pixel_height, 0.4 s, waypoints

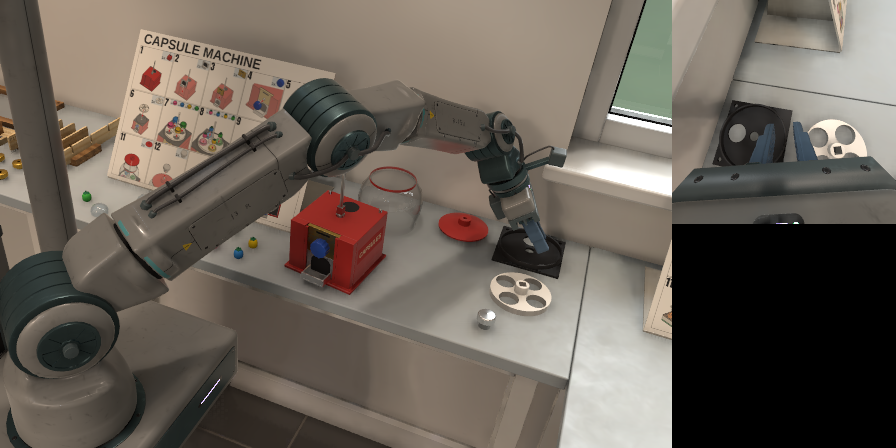R 402 650 954, 57 82 -7, -12 0 -99, 24. Base. Camera 718, 4 56 83, 100 -7 0

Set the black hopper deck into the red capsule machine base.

R532260021501500500500 B500500500
